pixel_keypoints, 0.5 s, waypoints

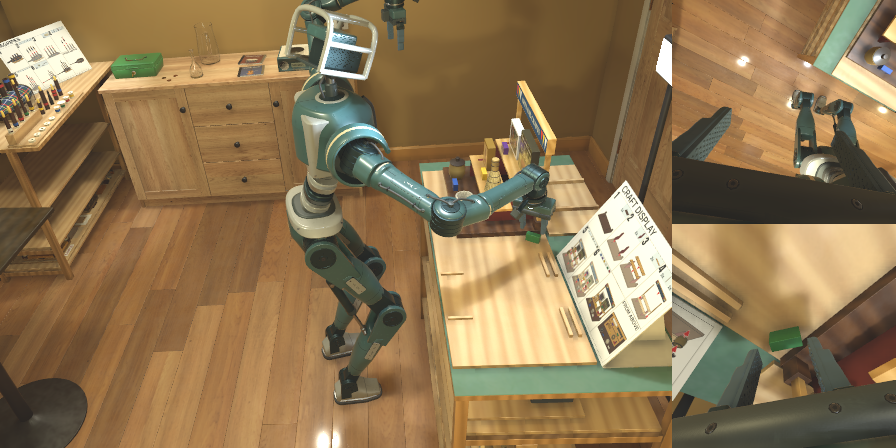R 594 9 1781, 22 66 72, -81 -29 51, 51. L 210 -645 2085, 9 80 59, 21 57 -80, 110. Base. Camera 2014, -9 -80 -59

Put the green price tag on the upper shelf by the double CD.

R695479520705523519683513519 B500500500
